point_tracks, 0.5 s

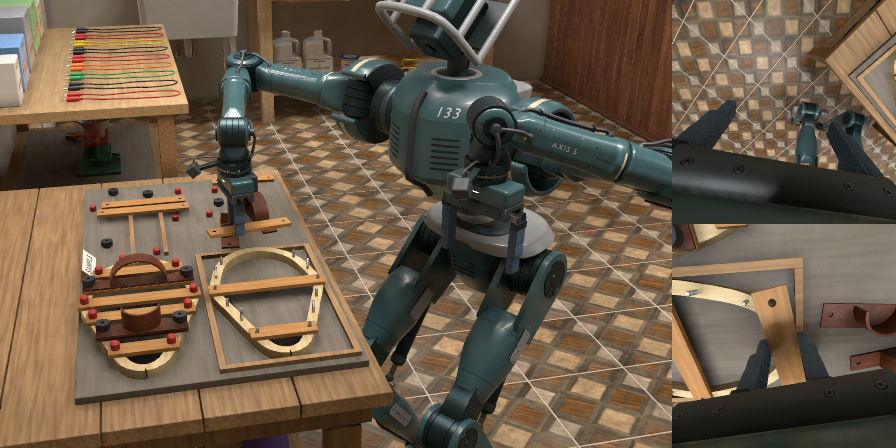R -211 4 1853, -1 91 41, -39 -38 84, 33. L 220 43 1333, -1 91 41, -69 -30 66, 110. Base. Camera 855, 0 -91 -41
0: (233.7, 172.3, 1.803)
1: (239.5, 229.9, 1.831)
2: (232.2, 220.3, 1.875)
10: (484.8, 177.8, 1.284)
11: (445.7, 238.0, 1.376)
12: (513.8, 265.2, 1.290)
base: (0.000, 0.000, 0.000)

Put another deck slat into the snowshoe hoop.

0: (240.7, 191.0, 1.772)
1: (243.6, 246.4, 1.812)
2: (242.2, 242.5, 1.829)
10: (485.0, 177.7, 1.284)
11: (445.8, 237.9, 1.376)
12: (514.0, 265.2, 1.290)
